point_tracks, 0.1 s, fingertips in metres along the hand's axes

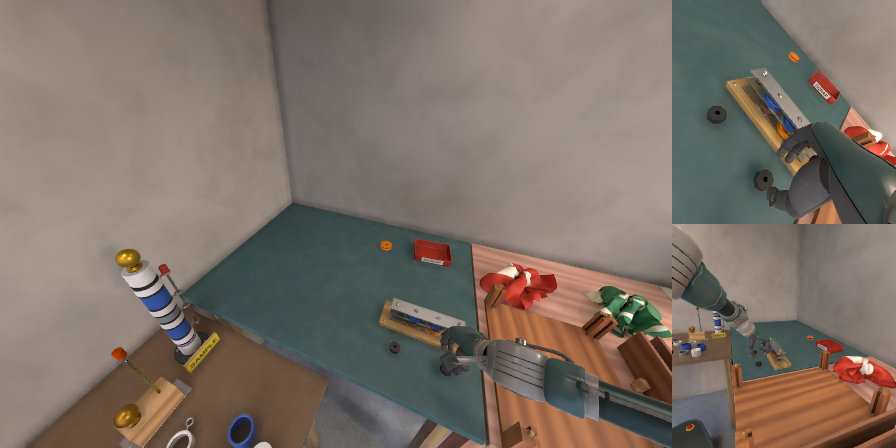R 296 343 573, 0 83 57, 5 -56 82, 40, tips 15 19 124, 23 74 125, 6 74 125, -10 41 61, -21 39 56. Base. Camera 1454, 0 -82 -57
0: (466.6, 331.2, 0.505)
1: (455.5, 370.1, 0.548)
2: (446.7, 345.2, 0.598)
3 thumb: (0.015, 0.019, 0.124)
4 index: (0.023, 0.074, 0.125)
5 middle: (0.006, 0.074, 0.125)
6 ring: (-0.010, 0.041, 0.061)
7 little: (-0.021, 0.039, 0.056)
base: (0.000, 0.000, 0.000)

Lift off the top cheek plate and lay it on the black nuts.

0: (465.6, 314.5, 0.502)
1: (453.1, 356.0, 0.543)
2: (447.0, 330.2, 0.597)
3 thumb: (0.015, 0.014, 0.124)
4 index: (0.023, 0.079, 0.125)
5 middle: (0.006, 0.080, 0.125)
6 ring: (-0.010, 0.039, 0.064)
7 little: (-0.021, 0.038, 0.058)
